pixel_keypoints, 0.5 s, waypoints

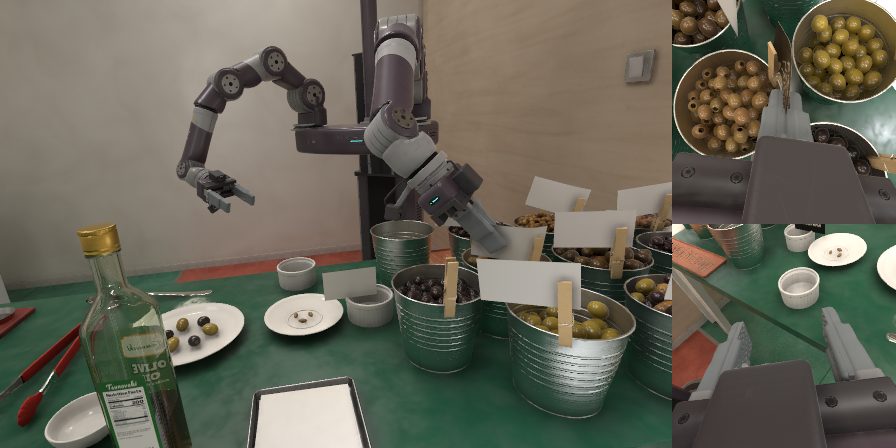R -257 -57 970, 76 45 -48, -63 28 -73, 68. L 235 24 544, 69 73 -3, -50 44 -74, 4. Camera 376, -7 -95 -29

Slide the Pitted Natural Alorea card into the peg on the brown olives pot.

R376440500 L602437499656529502658519496
